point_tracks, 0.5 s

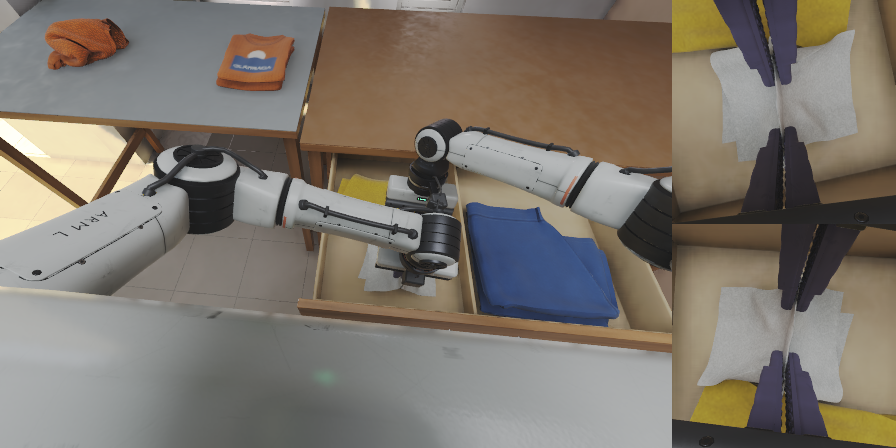R 157 45 662, -6 71 70, -98 -17 9, 5. L 141 106 626, 4 33 95, 98 16 -9, 4. Base. Head 6 60. Camera 669, 0 -50 -87
0: (416.4, 202.9, 0.578)
1: (408.5, 243.5, 0.661)
2: (397.7, 241.6, 0.663)
10: (411.6, 260.3, 0.513)
11: (405.2, 272.5, 0.625)
12: (394.2, 270.5, 0.627)
base: (0.000, 0.000, 0.000)
head: (0.098, 1.050)

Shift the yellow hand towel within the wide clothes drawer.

0: (420.3, 198.8, 0.565)
1: (410.9, 241.0, 0.647)
2: (402.0, 239.5, 0.649)
10: (416.7, 258.6, 0.498)
11: (408.9, 271.2, 0.611)
12: (398.1, 269.4, 0.613)
